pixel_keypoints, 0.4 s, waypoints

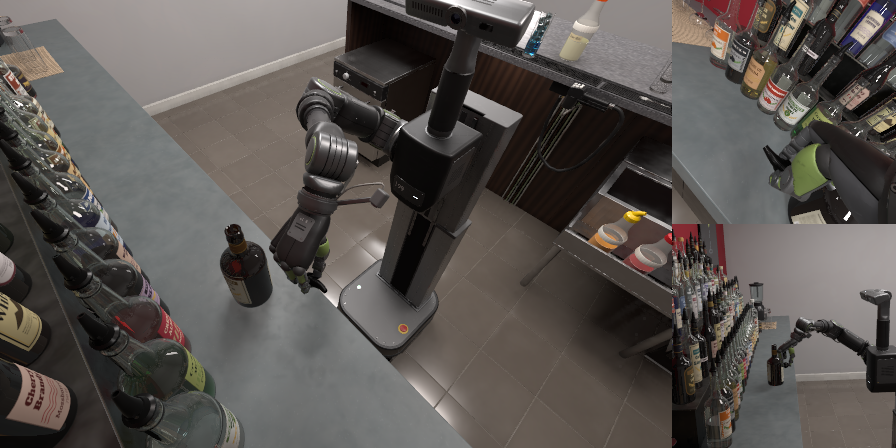R -45 97 562, 8 70 71, -61 60 -52, 11, tips 16 31 113, 19 67 113, 7 50 62, -12 46 56, -25 44 52. Camera 650, 3 -63 -77

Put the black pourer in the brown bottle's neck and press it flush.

R429438456468535392458545402t502511497i501494499m500500500r500500500l500500501
